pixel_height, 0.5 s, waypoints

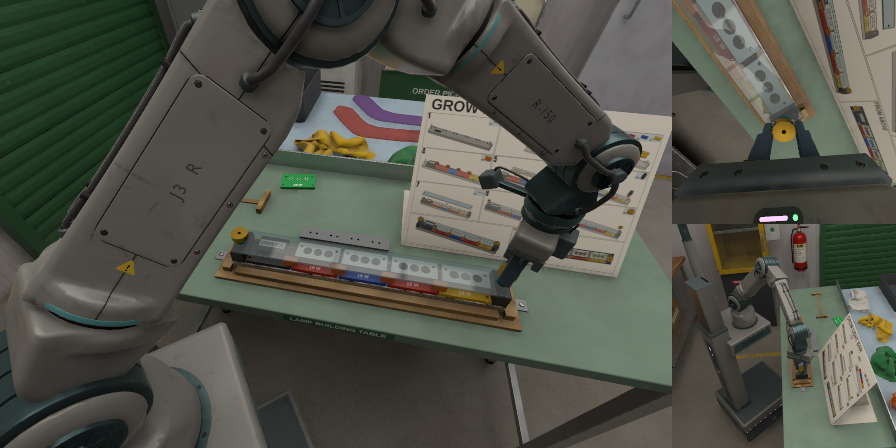R 292 418 315, 0 100 1, 61 -1 80, 31. Base. Camera 509, 1 71 71, 100 -1 0

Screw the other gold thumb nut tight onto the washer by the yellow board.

R507273083500500500490 B500500500
